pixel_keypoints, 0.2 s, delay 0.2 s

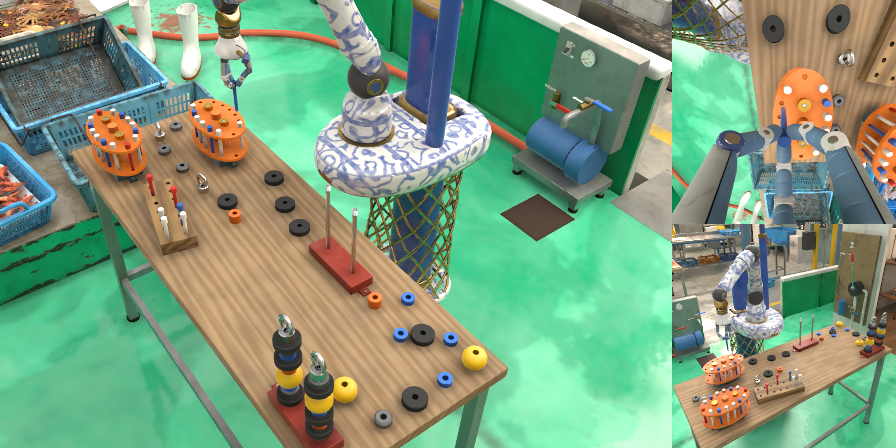R -292 -406 2043, -1 75 66, -100 3 -6, 9, tips 0 -11 145, 10 6 146, -12 7 145. Base. Camera 1326, 1 -74 -67

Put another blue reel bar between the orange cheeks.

R395233503407289504392290503t500524484i469482474m530482475 B500500500
